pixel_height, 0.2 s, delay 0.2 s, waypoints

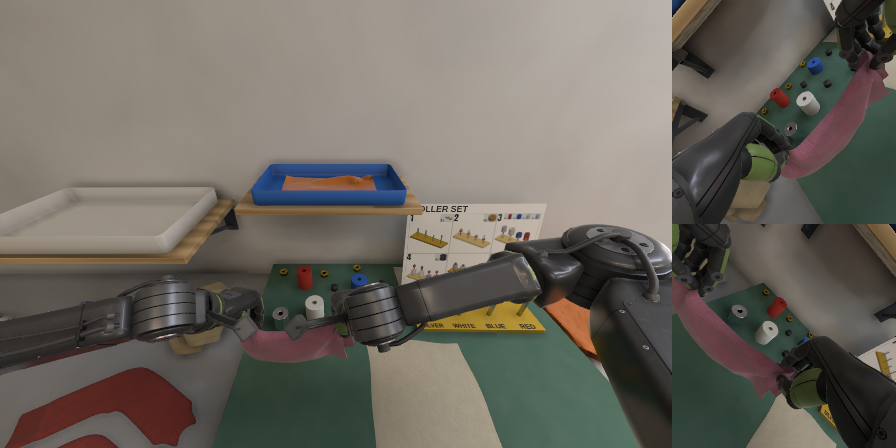R 14 450 297, 0 100 1, -21 -1 98, 0, tips 17 50 119, 20 65 125, 3 62 124, -12 58 122, -28 60 109. L -178 449 302, 1 100 2, -28 2 -96, 0, tips 15 -53 119, 22 -59 126, 4 -56 125, -12 -50 122, -28 -52 109. Base. Head 0 32. Camera 612, 0 52 85, 100 0 0

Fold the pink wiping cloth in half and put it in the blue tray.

R343317199500500500500t503525484i500477491m501489495r500501500l500500500 L250315200t506474482i497525488m500512494r500499500l500499500 B500500500 E501500
